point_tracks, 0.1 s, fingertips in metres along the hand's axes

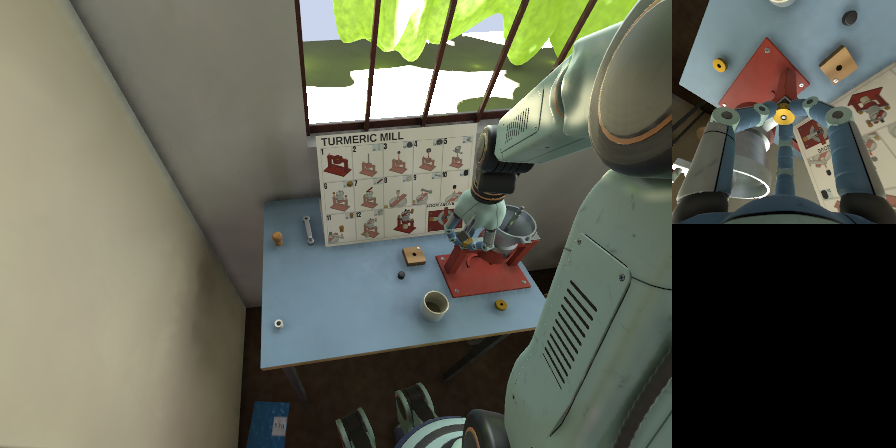R 299 36 663, 10 62 78, -38 -70 61, 17, tips 0 -17 145, 16 6 145, -13 10 145. Base. Camera 676, 0 -64 -77
0: (481.3, 203.1, 0.570)
1: (471.4, 244.7, 0.652)
2: (460.7, 232.8, 0.675)
3 thumb: (0.000, -0.017, 0.145)
4 index: (0.016, 0.006, 0.145)
5 middle: (-0.013, 0.010, 0.145)
base: (0.000, 0.000, 0.000)

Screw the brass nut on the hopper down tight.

0: (480.9, 202.6, 0.570)
1: (470.5, 244.3, 0.652)
2: (460.9, 232.6, 0.674)
3 thumb: (0.000, 0.009, 0.129)
4 index: (-0.018, -0.004, 0.121)
5 middle: (0.013, -0.016, 0.120)
